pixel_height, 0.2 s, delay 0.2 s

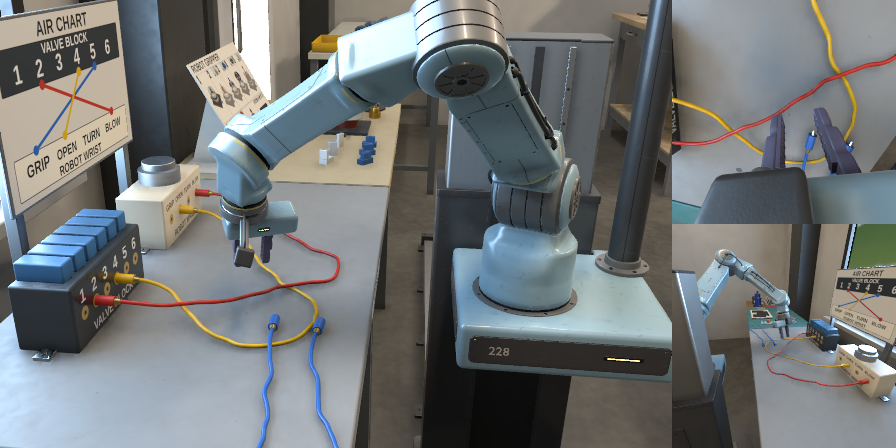R -141 438 944, -11 95 30, 94 1 34, 30. Camera 524, 0 38 93, 100 0 0

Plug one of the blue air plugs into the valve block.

R257284077500533500503
